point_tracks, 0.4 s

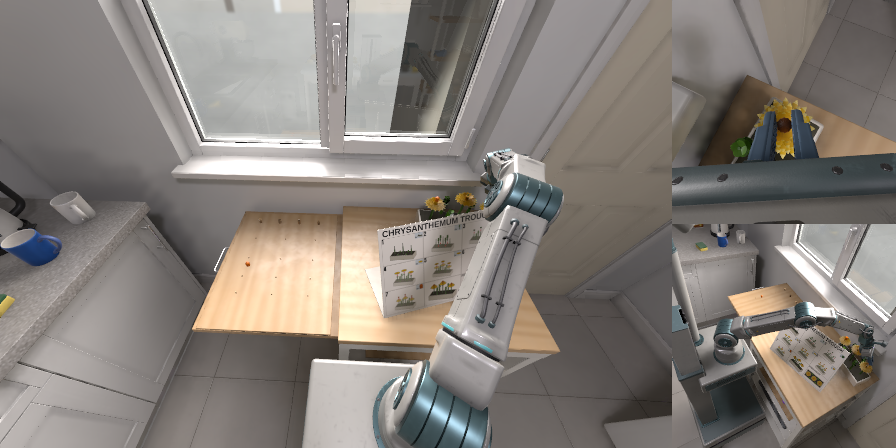R 607 -101 896, 51 39 77, 46 64 -62, 15. Base. Head 3 46. Camera 770, 0 -70 -72
0: (498.0, 179.0, 0.803)
1: (493.4, 193.3, 0.906)
2: (501.6, 198.6, 0.885)
base: (0.000, 0.000, 0.000)
head: (0.049, 0.798)

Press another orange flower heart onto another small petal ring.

0: (497.6, 179.5, 0.805)
1: (493.3, 193.9, 0.907)
2: (500.9, 198.7, 0.887)
